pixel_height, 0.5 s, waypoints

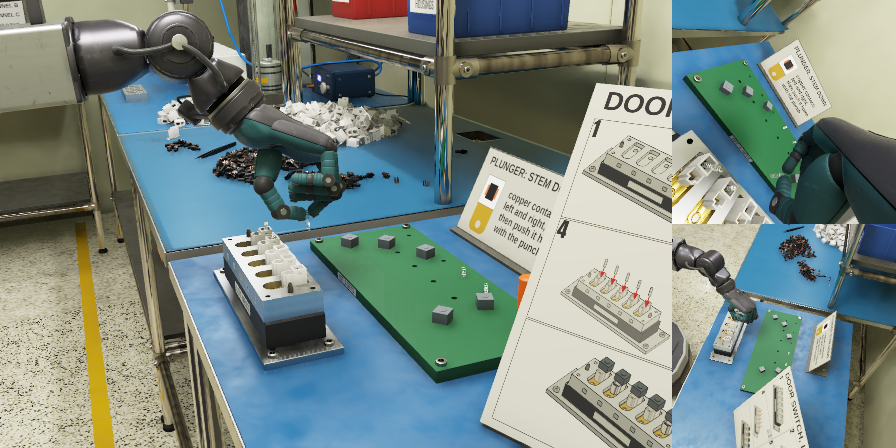R -39 269 760, 14 94 -31, 93 -1 38, 0, tips 17 39 104, 19 57 103, 6 35 83, -8 30 75, -18 32 67. Base. Camera 368, -1 34 94, 100 4 0

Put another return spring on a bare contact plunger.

R280227101499504501500t500502499i501497499m500499495r500499495l501500497 B500500500
